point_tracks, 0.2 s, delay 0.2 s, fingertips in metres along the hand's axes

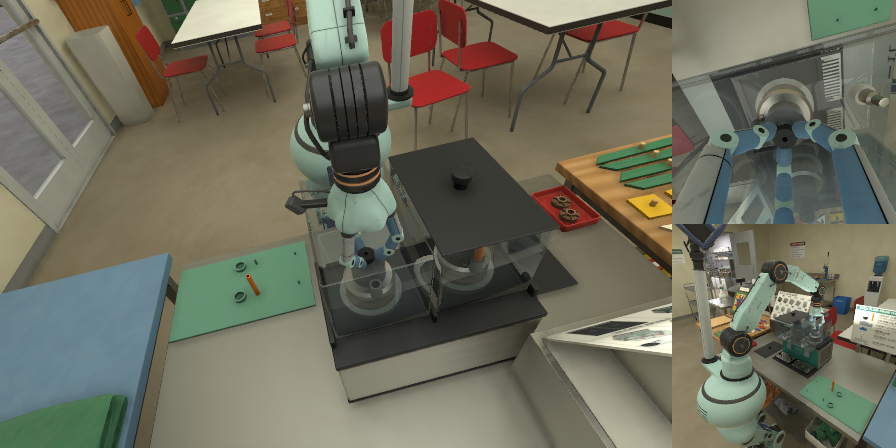R 48 47 523, 14 70 70, 52 -65 54, 21, tips 0 -18 146, 17 9 146, -16 9 146. Base. Camera 1418, -15 -70 -70
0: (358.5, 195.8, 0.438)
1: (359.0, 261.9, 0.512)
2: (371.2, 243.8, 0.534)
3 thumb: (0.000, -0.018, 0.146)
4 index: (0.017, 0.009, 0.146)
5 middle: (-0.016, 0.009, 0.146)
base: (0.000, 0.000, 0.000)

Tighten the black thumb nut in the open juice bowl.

0: (357.8, 195.6, 0.439)
1: (357.1, 253.4, 0.524)
2: (373.4, 251.2, 0.523)
3 thumb: (0.000, -0.004, 0.140)
4 index: (0.001, 0.000, 0.137)
5 middle: (-0.001, 0.001, 0.137)
